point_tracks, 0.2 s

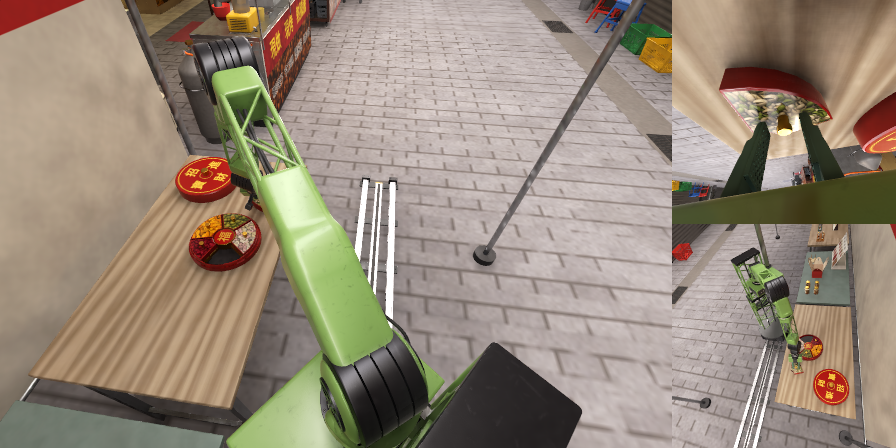R -319 -119 1360, -1 19 98, -100 0 0, 39. Base. Camera 1782, 0 -66 -75
0: (254.5, 187.1, 1.242)
1: (268.1, 195.6, 1.360)
2: (254.6, 195.6, 1.360)
base: (0.000, 0.000, 0.000)

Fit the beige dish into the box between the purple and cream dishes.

0: (254.3, 187.2, 1.242)
1: (263.4, 195.7, 1.360)
2: (258.8, 195.6, 1.360)
